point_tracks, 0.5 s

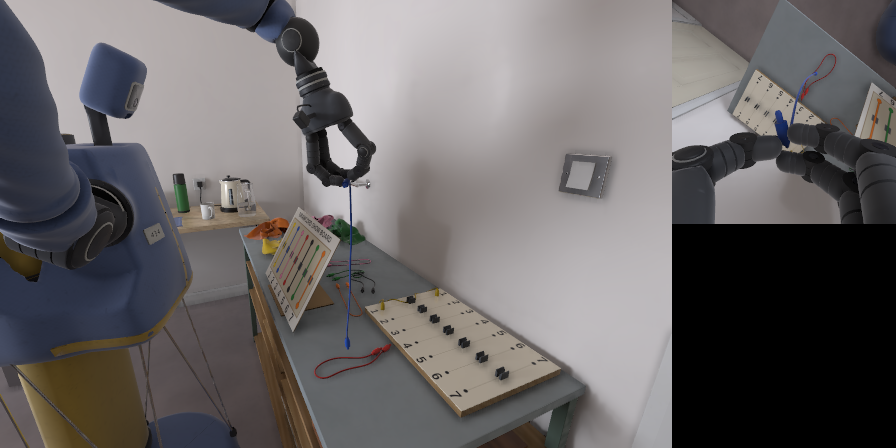R 27 -87 638, 36 88 30, -77 10 63, 0, tips 0 -14 159, 15 12 161, -15 3 159. Base. Camera 566, -1 -96 -29
0: (326.4, 121.5, 0.602)
1: (352.2, 178.8, 0.632)
2: (344.4, 180.6, 0.644)
3: (0.000, -0.014, 0.159)
4: (0.015, 0.012, 0.161)
5: (-0.015, 0.003, 0.159)
base: (0.000, 0.000, 0.000)

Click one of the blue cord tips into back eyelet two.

0: (313.6, 114.6, 0.642)
1: (339.7, 167.1, 0.685)
2: (331.6, 170.9, 0.682)
3: (0.000, -0.011, 0.158)
4: (0.015, 0.009, 0.159)
5: (-0.015, 0.004, 0.159)
base: (0.000, 0.000, -0.001)
